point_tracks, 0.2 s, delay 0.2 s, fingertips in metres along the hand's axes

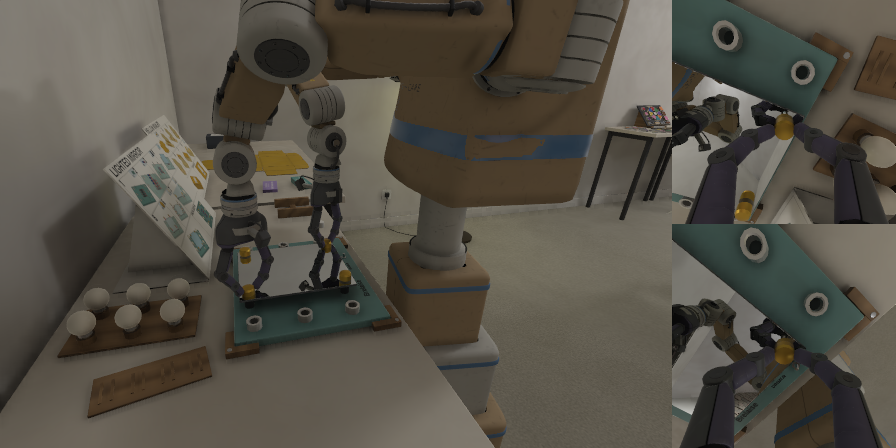R -24 37 835, -1 92 39, 59 -31 75, 19, tips 0 -17 146, 0 18 146. L -164 114 649, -1 92 39, -75 25 -62, 18, tips 0 18 146, 0 -17 146. Base. Camera 425, 1 -92 -39
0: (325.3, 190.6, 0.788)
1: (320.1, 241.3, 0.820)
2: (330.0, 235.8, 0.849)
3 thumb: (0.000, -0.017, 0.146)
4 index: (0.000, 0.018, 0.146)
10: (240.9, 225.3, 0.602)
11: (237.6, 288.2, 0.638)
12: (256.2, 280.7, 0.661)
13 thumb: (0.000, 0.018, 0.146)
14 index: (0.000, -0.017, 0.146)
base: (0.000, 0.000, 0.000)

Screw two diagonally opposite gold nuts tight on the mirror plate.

0: (325.7, 190.6, 0.788)
1: (320.6, 238.4, 0.835)
2: (330.5, 238.6, 0.835)
3 thumb: (0.000, -0.002, 0.139)
4 index: (0.000, -0.003, 0.137)
10: (241.2, 225.5, 0.602)
11: (241.6, 283.8, 0.652)
12: (253.3, 285.4, 0.647)
13 thumb: (0.000, 0.004, 0.140)
14 index: (0.000, 0.004, 0.137)
